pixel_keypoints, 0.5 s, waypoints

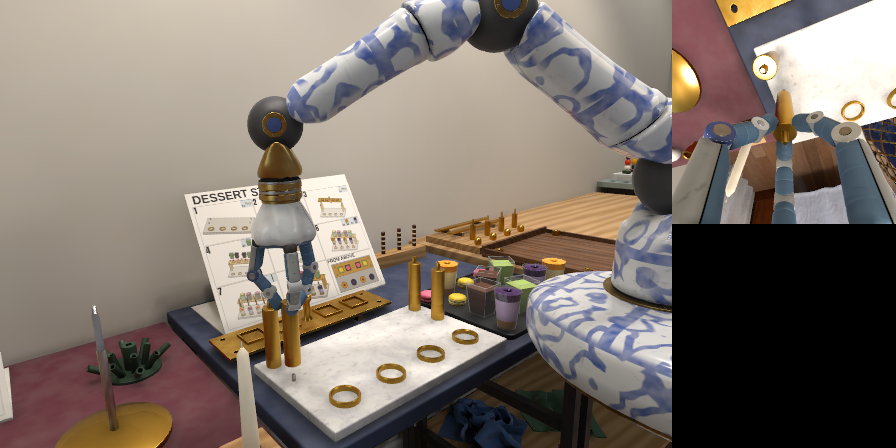R -69 113 663, 5 98 22, 98 0 -20, 18, tips 0 -16 146, 15 9 146, -16 9 146. Base. Camera 399, -4 -97 -22

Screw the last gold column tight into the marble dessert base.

R447519512445636509460637514t500523486i471482478m530482478 B500500500
